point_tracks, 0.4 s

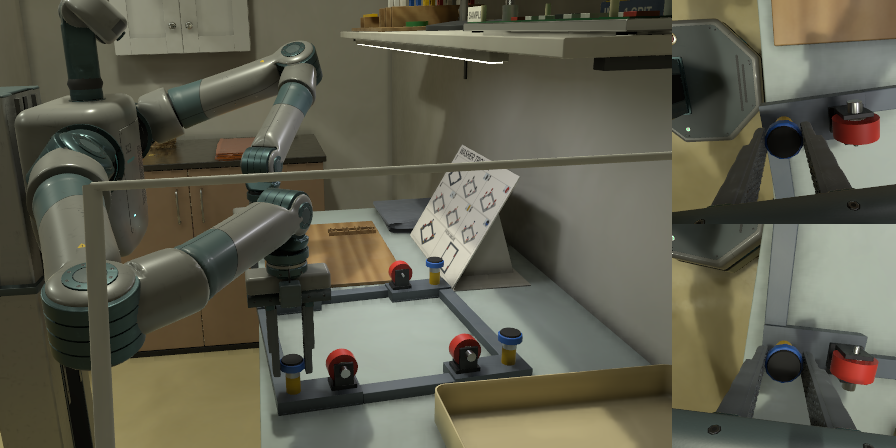R -71 230 1053, 3 96 29, 99 -8 15, 40. L -147 125 1409, 2 96 29, 98 -8 19, 40. Base. Camera 594, -3 -96 -29
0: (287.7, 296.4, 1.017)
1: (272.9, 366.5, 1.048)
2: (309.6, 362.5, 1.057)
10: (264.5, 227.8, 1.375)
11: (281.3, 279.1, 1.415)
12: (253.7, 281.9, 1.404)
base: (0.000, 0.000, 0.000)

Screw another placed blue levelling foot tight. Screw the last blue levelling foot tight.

0: (287.7, 293.0, 1.016)
1: (274.5, 372.2, 1.020)
2: (306.7, 351.2, 1.083)
10: (264.1, 225.9, 1.373)
11: (279.3, 272.5, 1.441)
12: (255.1, 284.9, 1.376)
